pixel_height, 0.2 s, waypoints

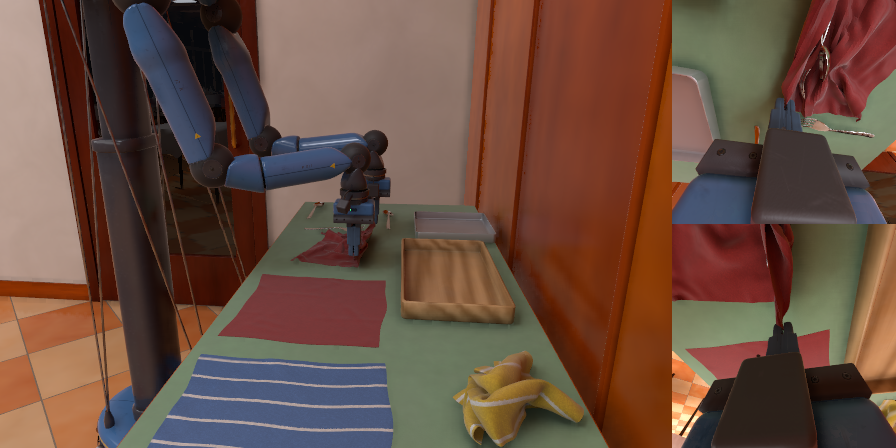R 41 407 1126, 0 100 0, 99 0 -13, 2. L 108 407 1388, 0 100 0, -99 0 13, 3. Base. Camera 468, 0 29 96, 100 1 0

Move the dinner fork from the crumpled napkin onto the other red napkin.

R366260031500500500501 L385228031500501500501 B500500500
